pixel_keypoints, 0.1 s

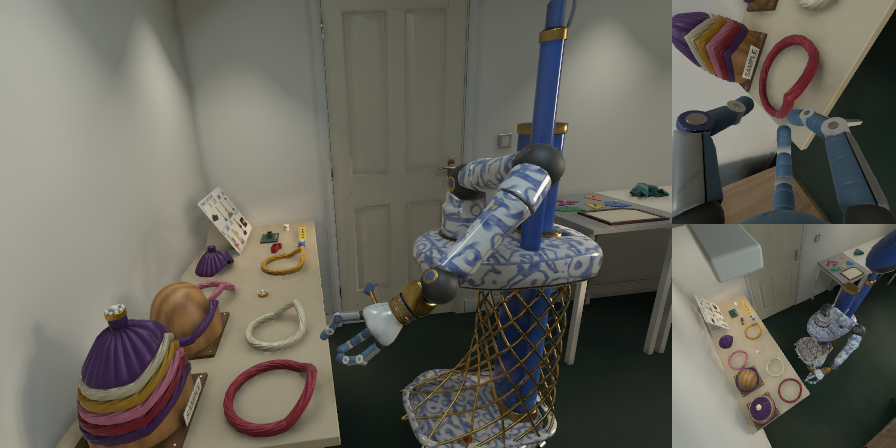R 10 270 746, -76 60 25, 64 75 18, 33, tips 0 -47 147, 12 7 146, -12 7 146. Base. Camera 610, -7 -95 -30

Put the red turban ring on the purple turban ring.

R549653509499685509512708508t500501500i500500500m500501500 B500500500
